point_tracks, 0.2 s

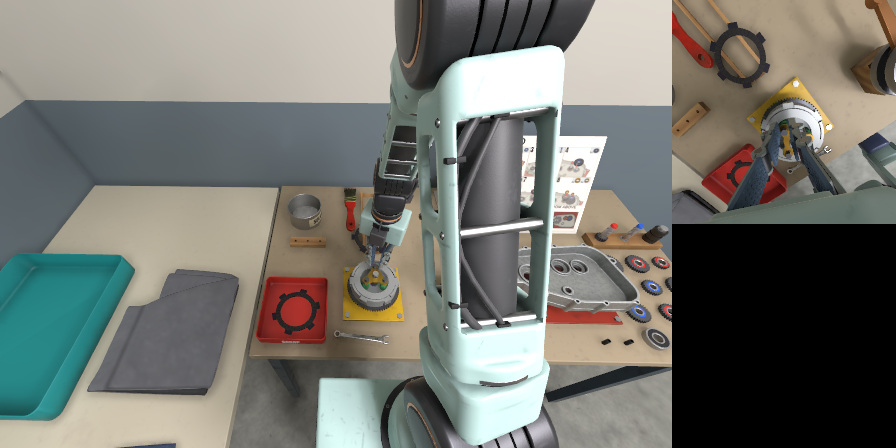R 104 92 743, 0 64 77, 91 32 -27, 17. Base. Camera 752, 0 -63 -77
0: (381.4, 230.2, 0.650)
1: (369.0, 256.7, 0.748)
2: (382.5, 261.8, 0.738)
base: (0.000, 0.000, 0.000)

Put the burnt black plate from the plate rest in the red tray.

0: (381.9, 228.2, 0.645)
1: (369.2, 255.1, 0.742)
2: (382.9, 260.3, 0.732)
